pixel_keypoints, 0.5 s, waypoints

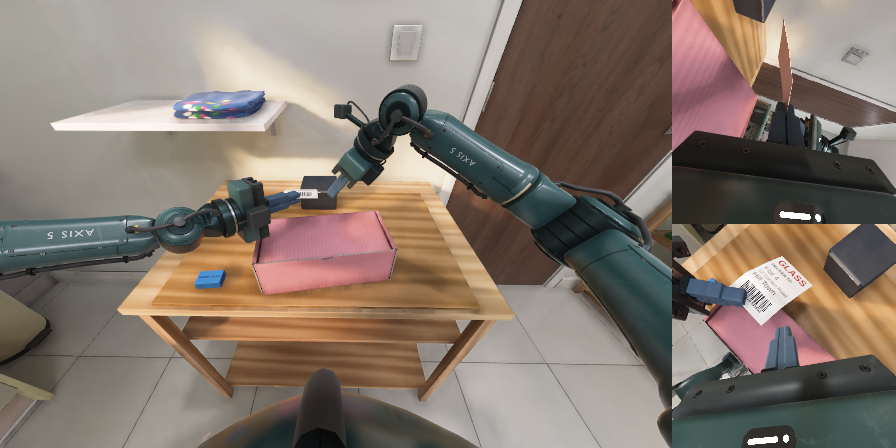R -5 -73 488, -51 48 72, 45 -56 70, 0. L -92 -56 478, 73 -32 60, 3 -87 -50, 0. Base. Head -3 39. Camera 452, 0 -78 -63

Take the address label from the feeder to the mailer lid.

R530391500 L406555394463505410465522419 B500500500
